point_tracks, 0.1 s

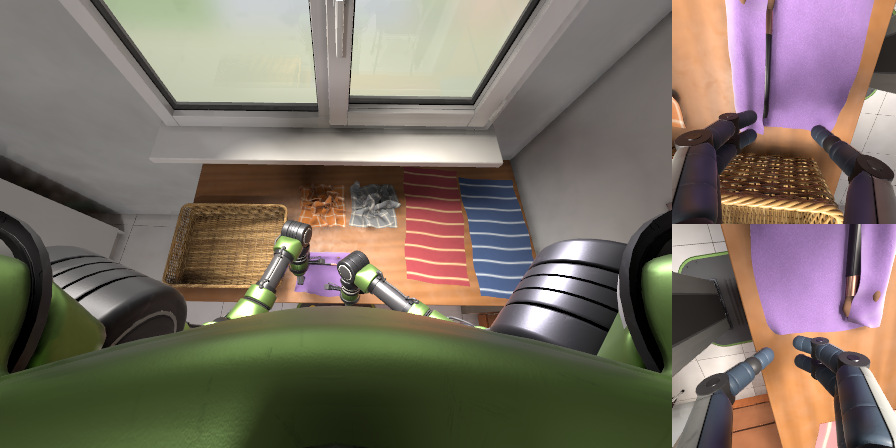R 47 247 936, 0 25 97, 7 -97 25, 21, tips 0 -20 146, 12 18 147, -12 18 147. L -122 166 956, 0 31 95, -6 95 -31, 59, tips 0 39 145, 12 -37 147, -12 -38 147. Base. Head 0 69. Camera 1027, 0 -36 -93
0: (349.2, 289.9, 0.820)
1: (347.2, 295.2, 0.931)
2: (347.9, 283.9, 0.941)
3: (0.000, -0.020, 0.146)
4: (0.012, 0.018, 0.147)
5: (-0.012, 0.018, 0.147)
10: (298.4, 261.3, 0.842)
11: (301.8, 277.2, 0.943)
12: (303.9, 256.3, 0.968)
13: (0.000, 0.039, 0.145)
14: (0.012, -0.037, 0.147)
15: (-0.012, -0.038, 0.147)
base: (0.000, 0.000, 0.000)
head: (-0.001, 1.200)

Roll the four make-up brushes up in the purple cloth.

0: (348.9, 289.4, 0.821)
1: (346.9, 295.1, 0.931)
2: (347.6, 283.7, 0.942)
4: (0.012, 0.019, 0.147)
5: (-0.012, 0.019, 0.147)
10: (296.2, 264.4, 0.839)
11: (300.1, 277.0, 0.944)
12: (301.7, 262.0, 0.962)
13: (0.000, 0.027, 0.145)
14: (0.012, -0.025, 0.147)
15: (-0.012, -0.026, 0.147)
